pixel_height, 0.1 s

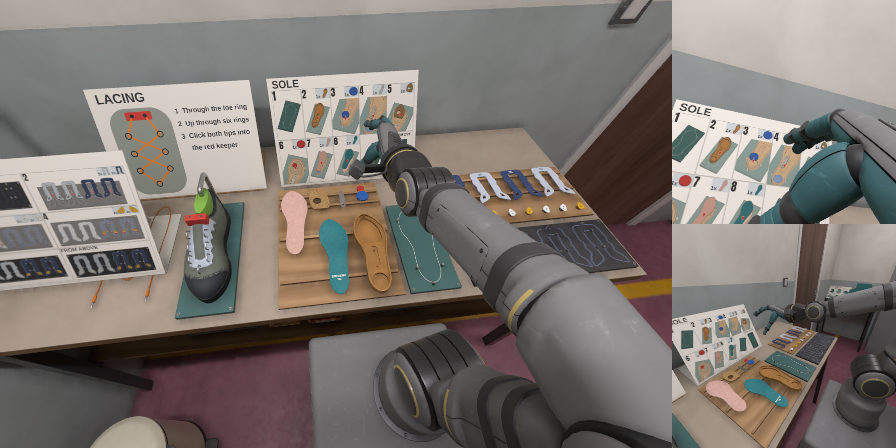R 53 359 453, -47 70 54, 29 -45 84, 81, tips 13 -10 103, 18 89 104, 3 90 105. Base. Camera 647, 0 80 59, 100 0 0

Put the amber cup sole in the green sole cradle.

R369142285518488460500 B500500500
